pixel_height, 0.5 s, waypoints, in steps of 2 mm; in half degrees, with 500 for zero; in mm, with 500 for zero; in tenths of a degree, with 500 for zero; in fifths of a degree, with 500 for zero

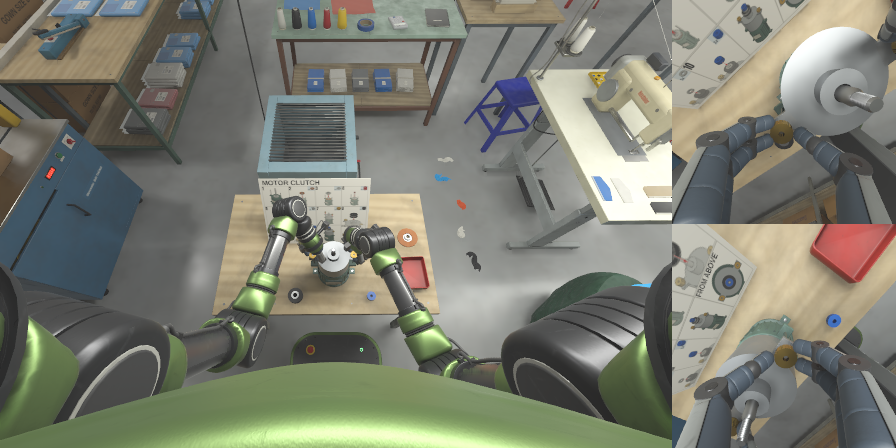R 62 883 335, 0 100 0, 64 0 -77, 21, tips 0 -20 146, 12 18 146, -12 19 147. L -79 882 330, 0 100 1, 72 0 -69, 20, tips 0 19 146, 12 -19 146, -12 -18 147. Base. Head 0 63. Camera 1824, 0 89 45, 100 0 0

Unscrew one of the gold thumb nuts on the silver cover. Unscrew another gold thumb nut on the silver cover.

R353253470500419500480t500514495i500489497m500489497 L312253471500419500480t500486495i500510497m500511496 B500500500
